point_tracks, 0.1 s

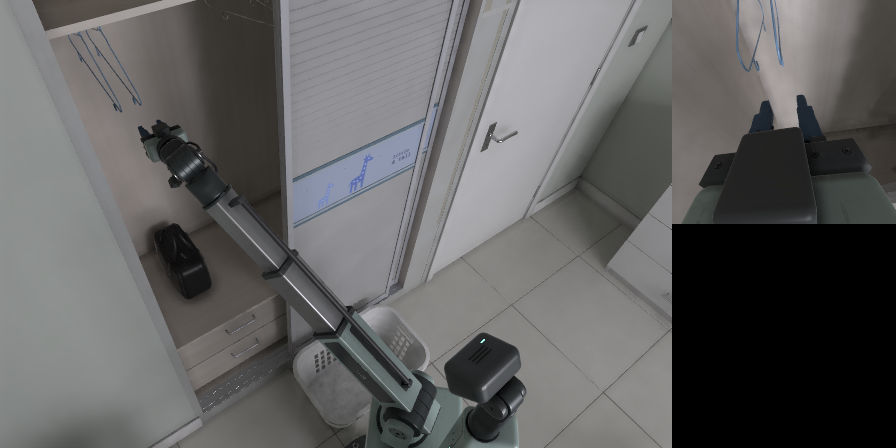R -459 -235 1281, -58 -47 67, 81 -42 41, 36. Camera 2418, 5 -64 -77
0: (168.3, 146.2, 1.201)
1: (140.0, 132.6, 1.270)
2: (161.5, 124.7, 1.292)

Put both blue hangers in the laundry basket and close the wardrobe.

0: (161.7, 127.1, 1.192)
1: (134.8, 117.7, 1.266)
2: (156.4, 110.1, 1.289)
